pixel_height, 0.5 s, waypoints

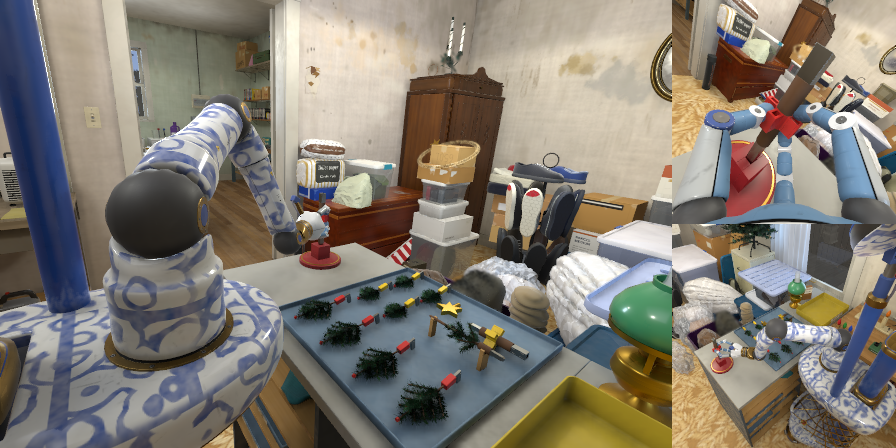R -31 298 1035, 32 1 95, 95 0 -32, 25, tips 0 -22 145, 15 11 145, -17 11 145. Base. Camera 456, 1 29 96, 100 -5 0

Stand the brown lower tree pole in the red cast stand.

R321218152500500500485t500518491i481487488m521487488 B500500500
